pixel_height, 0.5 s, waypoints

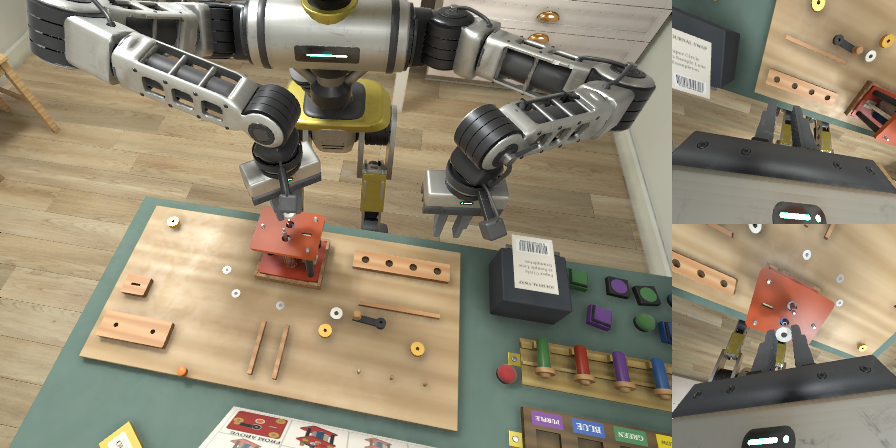R -83 561 386, 0 100 0, -90 0 -44, 21. L 182 558 345, 0 100 0, -100 0 6, 21. Base. Camera 742, 0 84 54, 100 0 0

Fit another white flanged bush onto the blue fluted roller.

R287212171500500500488 L446228184 B500500500
